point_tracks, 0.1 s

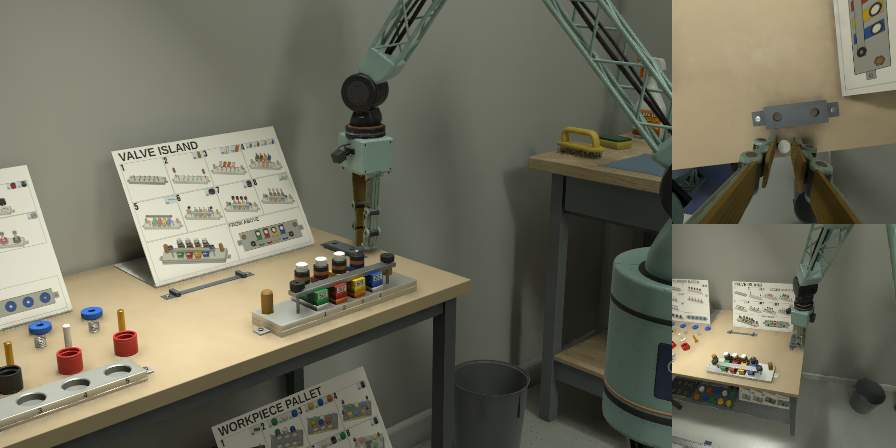R 69 32 1981, 2 96 29, -43 -25 87, 26. Base. Camera 621, -2 -96 -28
0: (364.7, 186.3, 1.947)
1: (369.7, 239.5, 1.961)
2: (360.4, 234.2, 2.001)
base: (0.000, 0.000, 0.000)

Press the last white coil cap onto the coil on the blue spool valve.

0: (364.7, 186.3, 1.947)
1: (367.0, 238.0, 1.972)
2: (363.0, 235.7, 1.990)
